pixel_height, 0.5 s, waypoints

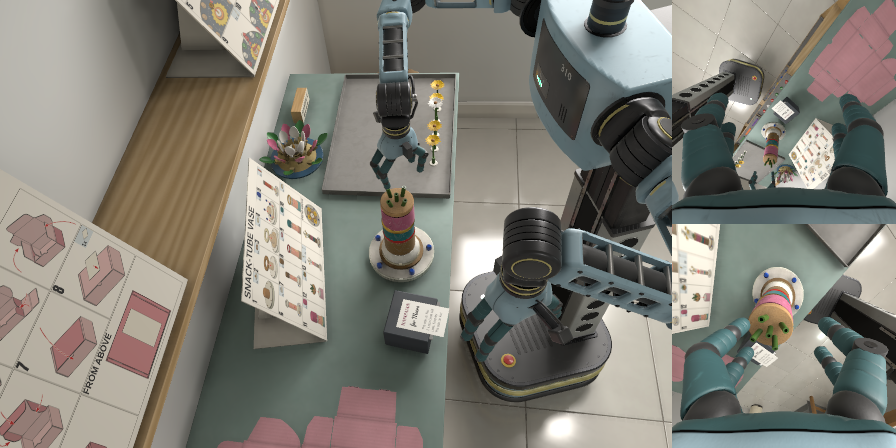R 5 1038 862, 0 100 -2, 88 1 47, 70, tips 19 -43 132, 19 44 131, -19 44 131, -19 -44 131. L 151 818 367, 0 100 0, -89 0 -46, 112, tips 19 66 131, 19 -66 131, -19 -66 131, -19 66 131. Base. Camera 1362, -11 81 57, 99 14 0

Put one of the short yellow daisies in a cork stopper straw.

R417142276500499500471t500515498i500480498m500480498r500520498 L510321544500501501500 B500500500
